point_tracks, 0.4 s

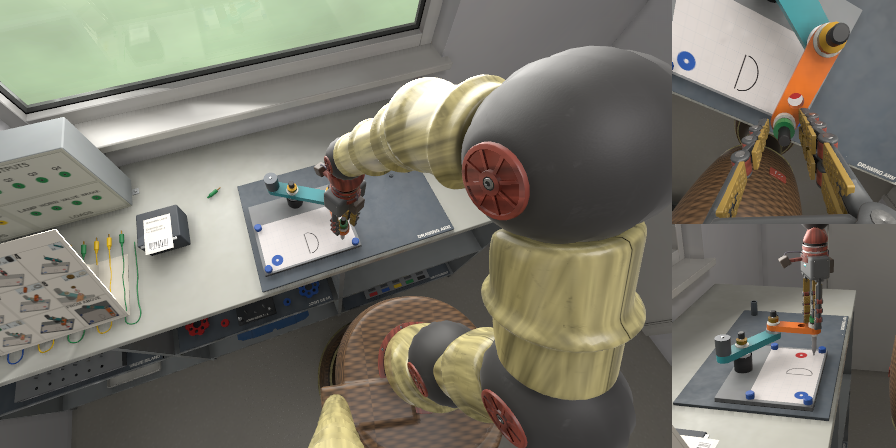R 20 -1 821, 0 44 90, 69 -64 32, 40. Camera 875, 0 -44 -90
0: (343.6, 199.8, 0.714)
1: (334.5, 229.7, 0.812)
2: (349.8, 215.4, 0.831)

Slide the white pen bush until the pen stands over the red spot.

0: (343.8, 199.7, 0.715)
1: (337.7, 227.0, 0.816)
2: (347.3, 218.0, 0.828)
